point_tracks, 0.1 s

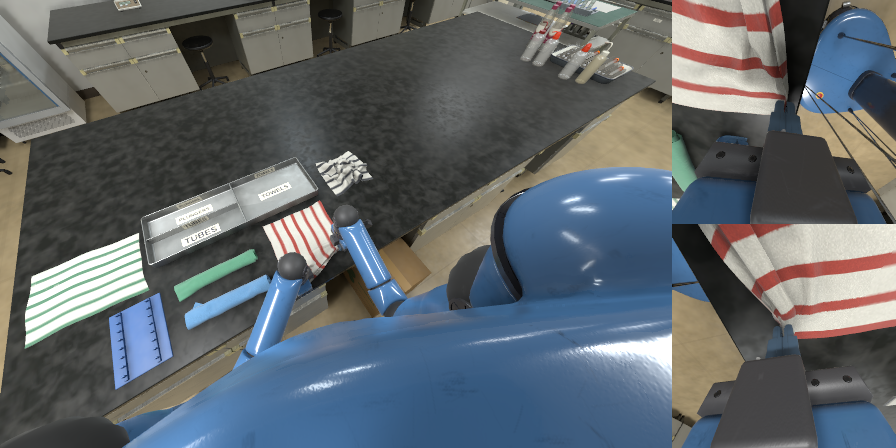R 23 85 870, -3 47 88, -51 -77 39, 3. L -119 218 786, -2 47 88, 51 76 -40, 3. Base. Head -21 59. Camera 1590, 0 -52 -86
0: (342.8, 231.4, 0.764)
1: (342.4, 247.4, 0.865)
2: (339.3, 242.6, 0.874)
10: (296.6, 275.9, 0.681)
11: (302.5, 287.9, 0.782)
12: (299.5, 282.2, 0.791)
base: (0.000, 0.000, 0.000)
head: (-0.372, 1.030)

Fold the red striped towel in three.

0: (342.7, 231.7, 0.766)
1: (343.3, 248.7, 0.865)
2: (338.9, 241.8, 0.878)
10: (296.7, 275.8, 0.681)
11: (302.6, 288.2, 0.781)
12: (299.4, 281.9, 0.791)
